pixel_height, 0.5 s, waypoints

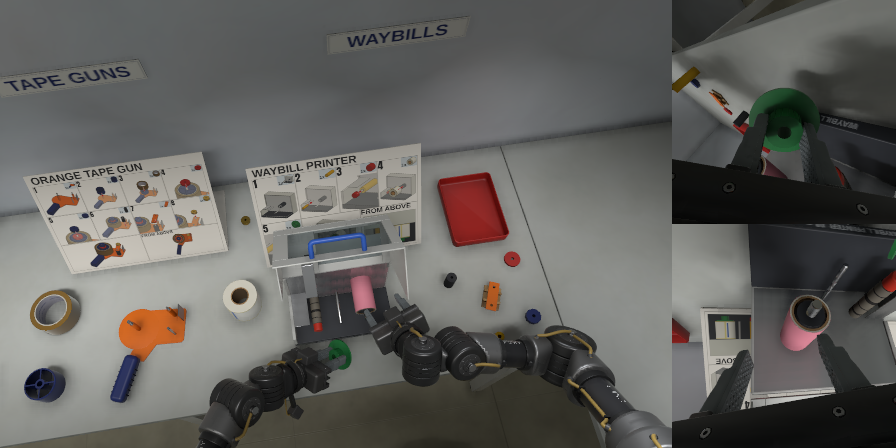R 86 1126 325, -27 68 68, -89 10 -45, 66. L -28 1222 236, 65 63 42, -74 42 52, 33. Camera 1293, -2 90 43, 100 2 0

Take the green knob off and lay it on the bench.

R368310144481535527500 L313365055512598572490
